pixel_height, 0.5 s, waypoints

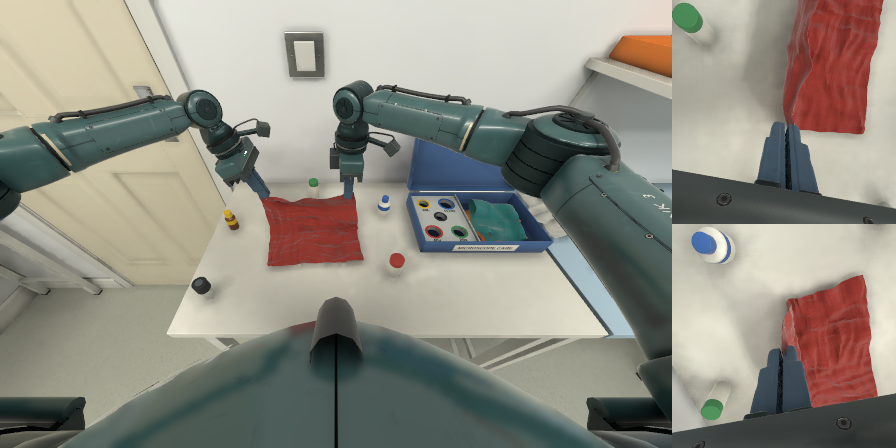R 30 366 434, -2 100 -1, 0 -1 -100, 2. L -179 364 433, 34 94 0, -1 1 -100, 2. Base. Head 0 48. Camera 491, 0 74 67, 100 0 0

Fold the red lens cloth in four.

R348193124503498500498 L264194124502497500498 B500500500 E499500
